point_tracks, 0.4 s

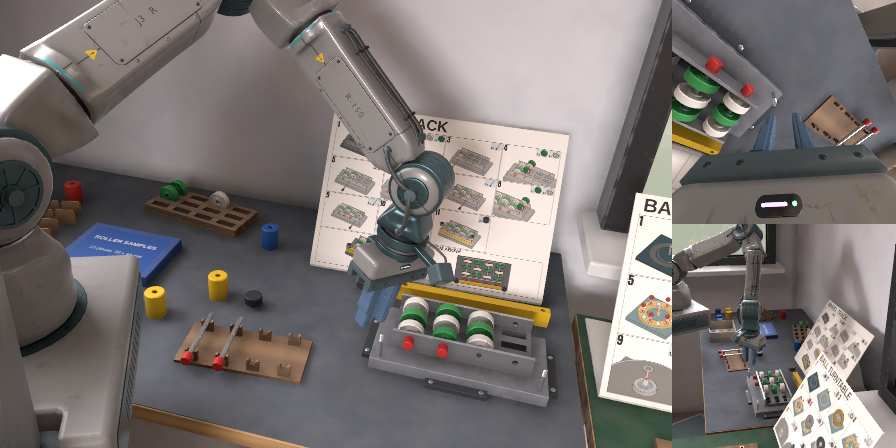R 52 131 909, -25 82 51, -79 13 -60, 23. Base. Camera 648, 7 -87 -50
0: (396.2, 247.4, 0.847)
1: (382.1, 310.5, 0.921)
2: (359.6, 316.8, 0.896)
base: (0.000, 0.000, 0.000)

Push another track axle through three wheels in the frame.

0: (321.9, 260.1, 0.815)
1: (304.5, 326.9, 0.883)
2: (274.6, 321.0, 0.868)
